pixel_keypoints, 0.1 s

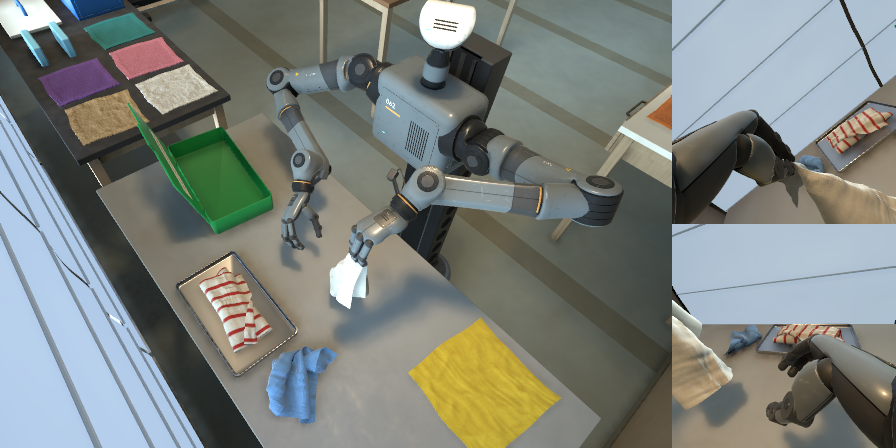R -79 43 1217, 42 87 25, -78 49 -39, 50, tips 16 14 123, 27 80 125, 6 80 125, -16 80 121. L 48 66 959, -30 72 62, 76 -22 62, 0, tips 16 -37 124, 24 -49 124, 6 -47 124, -13 -48 121. Base. Camera 1106, 3 -60 -80

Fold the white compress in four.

R450467507478514500461530503t500500500i500500500m500500500r500499500 L533472503518529504509533499t505465483i499518491m500509495r500500500 B500500500
